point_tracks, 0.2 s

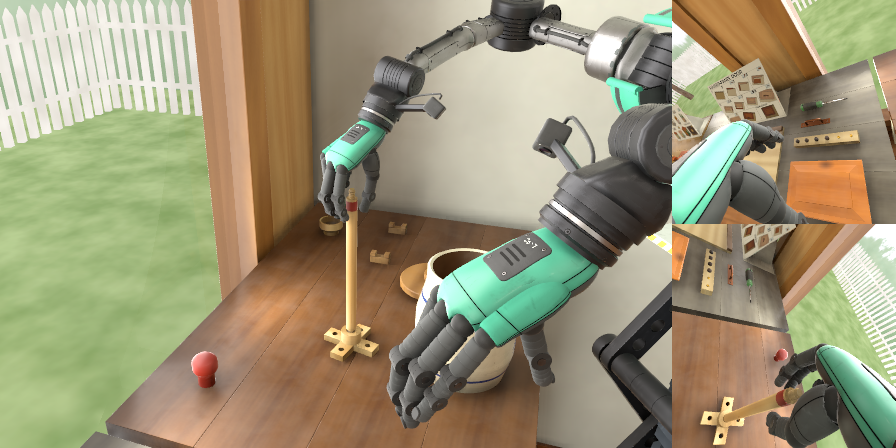R 27 -25 957, 1 90 44, -81 27 -53, 30, tips 15 24 124, 24 69 125, 6 70 125, -10 40 66, -21 39 60. L 109 125 469, 1 90 43, 98 -8 16, 96, tips 15 12 123, 21 -106 124, 4 -106 125, -13 -107 122, -28 -104 102. Base. Camera 652, -1 -91 -42
0: (351.8, 136.0, 0.905)
1: (363.9, 203.8, 0.970)
2: (339.1, 211.7, 0.944)
3: (0.015, 0.024, 0.124)
4: (0.024, 0.069, 0.125)
5: (0.006, 0.070, 0.125)
6: (-0.010, 0.040, 0.066)
7: (-0.021, 0.039, 0.060)
10: (488.8, 245.7, 0.418)
11: (541.2, 371.7, 0.478)
12: (402.2, 390.0, 0.459)
13: (0.015, 0.012, 0.123)
14: (0.021, -0.106, 0.124)
15: (0.004, -0.106, 0.125)
16: (-0.013, -0.107, 0.122)
17: (-0.028, -0.104, 0.102)
base: (0.000, 0.000, 0.000)

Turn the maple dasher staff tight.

0: (350.7, 136.1, 0.905)
1: (359.0, 202.5, 0.976)
2: (342.6, 213.5, 0.938)
3: (0.016, 0.024, 0.124)
6: (-0.010, 0.040, 0.065)
10: (488.2, 246.0, 0.418)
11: (540.7, 371.9, 0.478)
12: (401.7, 390.2, 0.459)
